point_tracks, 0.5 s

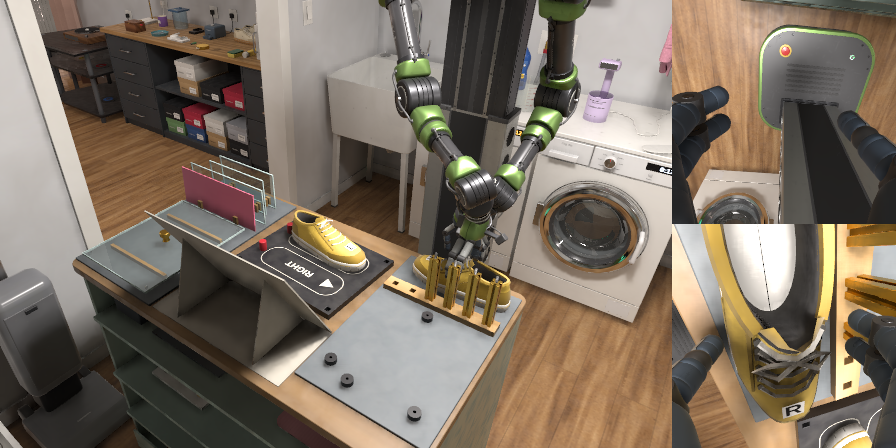R 321 112 1303, -17 91 37, -62 19 -77, 96, tips 0 -57 146, 12 56 147, -12 56 147. L 382 84 1542, 0 83 55, -81 -32 49, 83, tips 0 51 145, 12 -49 147, -12 -50 146. Base. Camera 1748, 0 -83 -55
0: (474.7, 224.1, 1.259)
1: (471.2, 261.7, 1.347)
2: (451.7, 273.4, 1.258)
3: (0.000, -0.057, 0.146)
4: (0.012, 0.056, 0.147)
5: (-0.012, 0.056, 0.147)
10: (467.9, 217.4, 1.476)
11: (446.5, 245.0, 1.568)
12: (478.6, 257.1, 1.517)
13: (0.000, 0.051, 0.145)
14: (0.012, -0.049, 0.147)
15: (-0.012, -0.050, 0.146)
base: (0.000, 0.000, 0.000)

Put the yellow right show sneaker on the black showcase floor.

0: (474.0, 229.4, 1.268)
1: (470.5, 266.6, 1.355)
2: (451.4, 278.3, 1.268)
3: (0.000, -0.056, 0.146)
4: (0.012, 0.054, 0.147)
5: (-0.012, 0.054, 0.147)
10: (467.9, 217.4, 1.476)
11: (446.5, 245.0, 1.568)
12: (478.6, 257.0, 1.517)
